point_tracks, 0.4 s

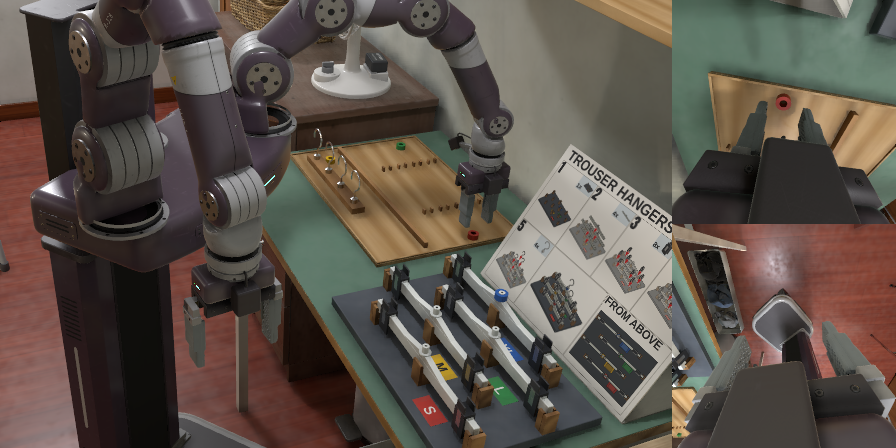R -134 155 1091, -6 84 54, -85 23 -46, 94. L 286 -14 1691, -6 85 53, -92 17 -36, 42. Base. Camera 931, 6 -84 -53
0: (232.4, 266.8, 1.027)
1: (271.6, 328.2, 1.117)
2: (192.7, 354.2, 1.065)
10: (483.9, 164.4, 1.628)
11: (461.8, 218.8, 1.680)
12: (487.9, 213.8, 1.703)
base: (0.000, 0.000, 0.000)

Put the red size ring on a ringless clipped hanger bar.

0: (232.6, 266.8, 1.027)
1: (271.8, 328.1, 1.117)
2: (192.9, 354.2, 1.065)
10: (482.3, 172.9, 1.639)
11: (460.5, 226.7, 1.691)
12: (486.4, 221.6, 1.714)
